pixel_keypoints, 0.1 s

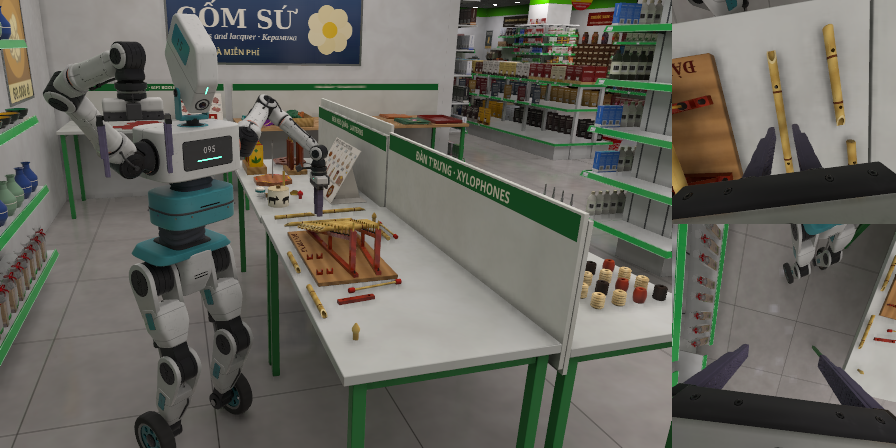R -468 -129 1290, -2 95 32, 93 -10 36, 128. L -76 -50 2330, -2 95 31, -28 -30 91, 31. Base. Camera 739, 2 -95 -31

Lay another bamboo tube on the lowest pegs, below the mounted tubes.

R299342500 L482442500480480501483485501 B500500500
